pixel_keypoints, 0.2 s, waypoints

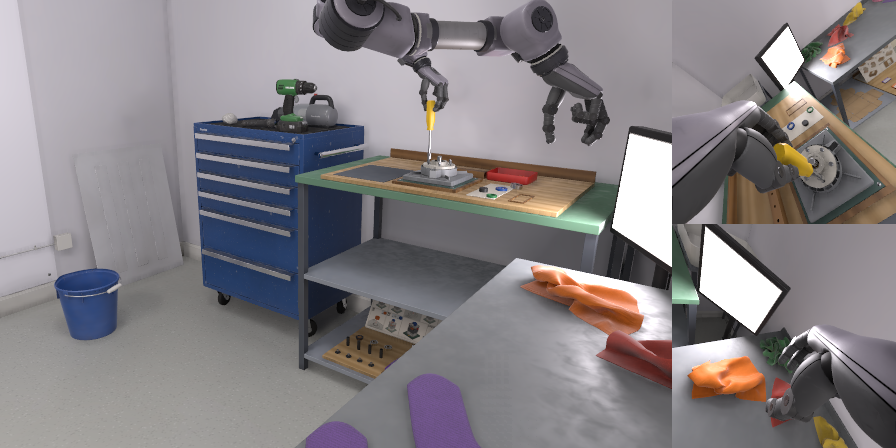R 442 -165 1006, -2 96 29, 100 2 -1, 53, tips 15 13 124, 24 81 125, 5 81 126, -11 40 66, -27 38 59. L 328 -398 1813, -4 96 26, -77 -19 60, 21, tips 15 -25 124, 22 -61 125, 5 -61 124, -12 -43 55, -28 -40 51. Base. Camera 1243, 1 -96 -29

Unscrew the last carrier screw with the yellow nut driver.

R740270500710368499751369499t501499500i500500500m500500500r500500500l500500500 L596272500590327495598327505t505462484i499519492m500519490r500500500l500500500
